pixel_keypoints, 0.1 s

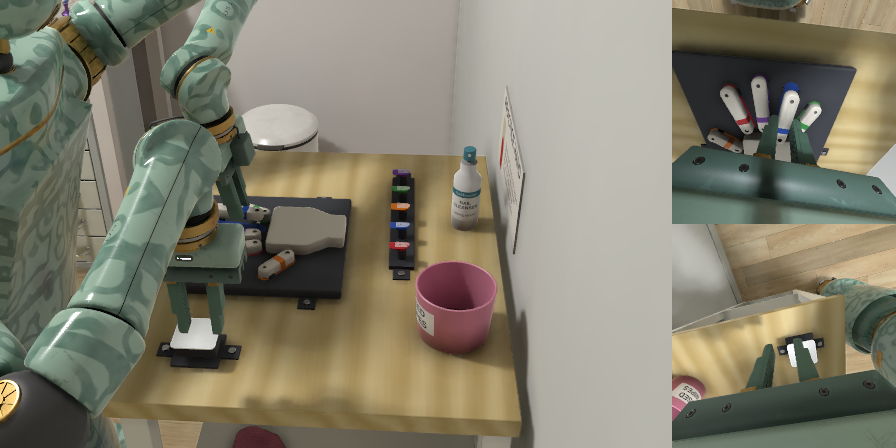R -152 109 946, 2 82 57, -100 -3 8, 27. L -142 -27 1225, 20 79 58, 21 -61 76, 17. Base. Camera 725, -2 -82 -57

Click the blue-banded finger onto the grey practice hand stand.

R352513500 L380372503406466501400485505 B500500500
